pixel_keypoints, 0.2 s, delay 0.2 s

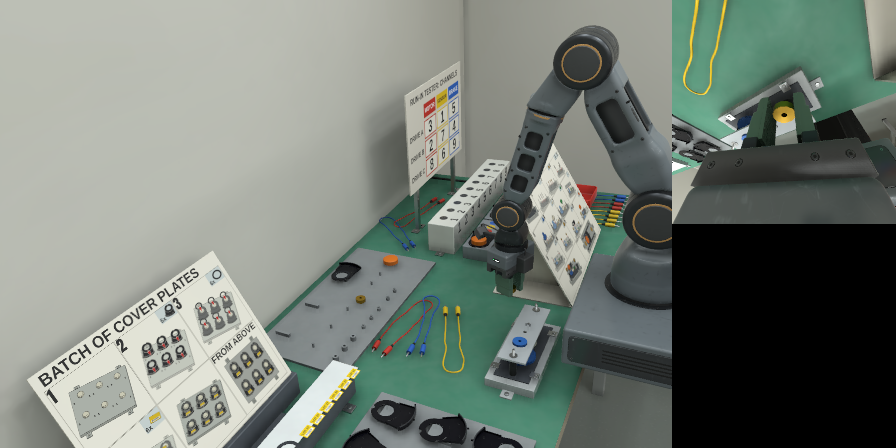R 387 138 1356, 10 89 44, 79 -34 51, 25. Base. Camera 878, -11 -89 -44

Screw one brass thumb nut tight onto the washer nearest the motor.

R673520500667595502676586498 B452500500
